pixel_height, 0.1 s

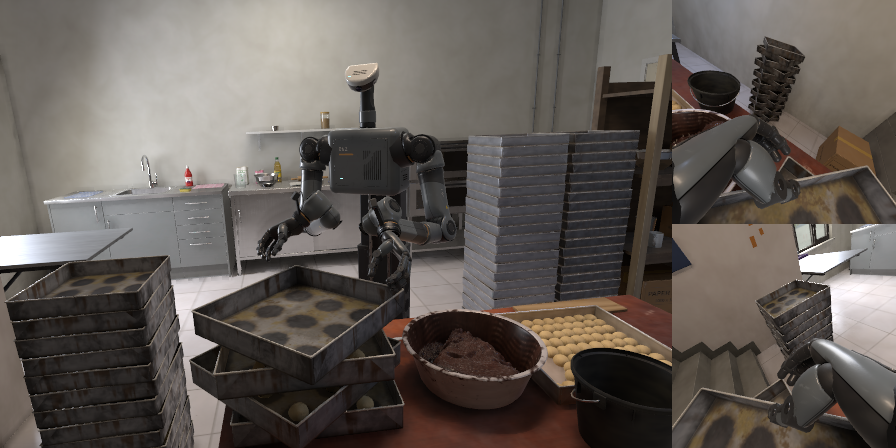R -224 369 1201, -32 61 -72, -80 23 55, 37, tips 17 20 124, 26 73 124, 6 74 124, -15 74 121. L 102 370 961, -57 61 -54, -78 -21 58, 37, tips 17 -20 124, 26 -73 125, 6 -74 125, -15 -73 121. Base. Camera 722, -1 23 97, 100 4 0

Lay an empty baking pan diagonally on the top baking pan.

R271248360497500502499t500500500i500500500m500499500r500500500 L384271359497501503501t500500500i500501501m500500500r500500500 B500500500
